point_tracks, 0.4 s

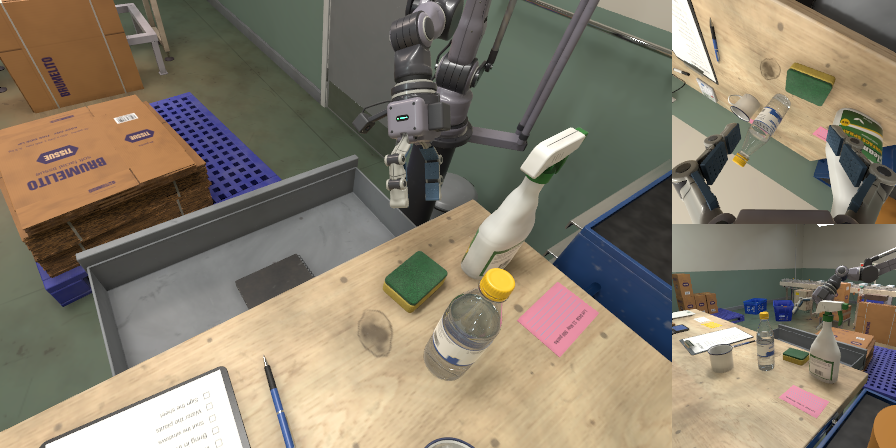R 121 -29 539, 6 99 12, 60 -13 79, 106. Camera 1430, 6 -67 -74
0: (413.8, 119.6, 0.525)
1: (397.3, 207.5, 0.489)
2: (433.5, 199.6, 0.589)

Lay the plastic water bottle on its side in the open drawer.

0: (406.1, 144.2, 0.512)
1: (387.6, 236.9, 0.479)
2: (446.1, 222.1, 0.555)
